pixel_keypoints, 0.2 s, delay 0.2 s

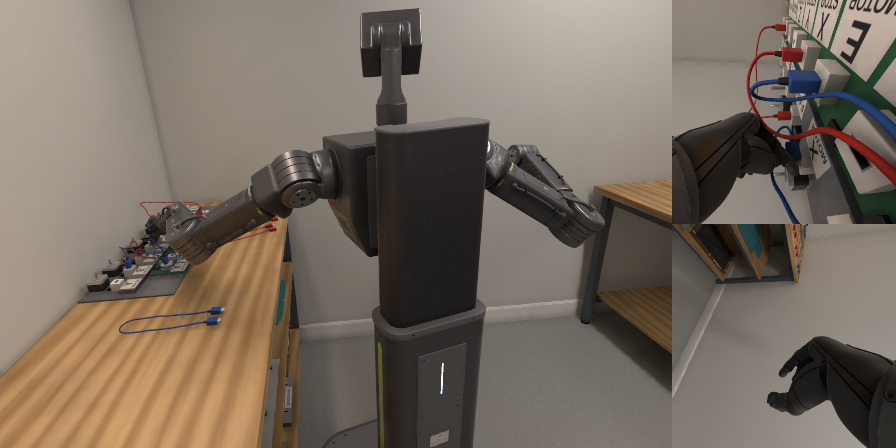R 531 -135 1360, 39 41 83, -85 -18 49, 13, tips 13 21 104, 13 57 105, 5 37 62, -8 34 55, -18 33 50. L -613 53 1312, -70 69 20, 29 52 -80, 0, tips 10 -52 96, 19 -20 93, 5 -40 53, -8 -36 47, -19 -35 42. Base. Camera 526, -6 -93 -36

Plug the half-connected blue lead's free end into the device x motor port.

R650412500656441502648439498t500499500i500500500m500500500r500500500l500500499 L341477496t506487492i502507494m500502500r500500500l500500500 B500500500
